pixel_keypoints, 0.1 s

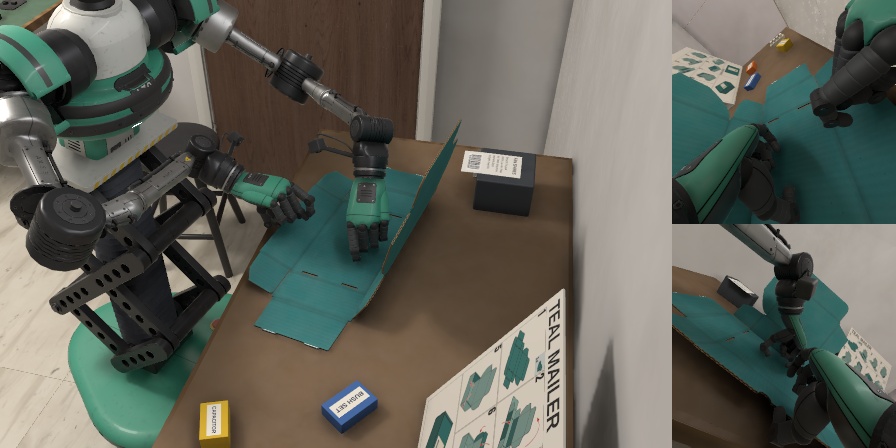R -78 1 1326, 44 78 44, 84 -18 -52, 28, tips 16 17 106, 16 77 108, 6 43 75, -10 40 66, -21 39 60. L 43 45 1314, 3 79 62, 12 -62 78, 33, tips 14 -14 108, 15 -80 109, 6 -43 74, -10 -41 66, -21 -39 60. Base. Camera 861, -2 -78 -63

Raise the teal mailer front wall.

R433418493455498492473494494t499502499i500500499m500500500r500500501l500500500 L521467507522526509519556507t505503502i500499502m500500500r500500500l500500499 B500500500
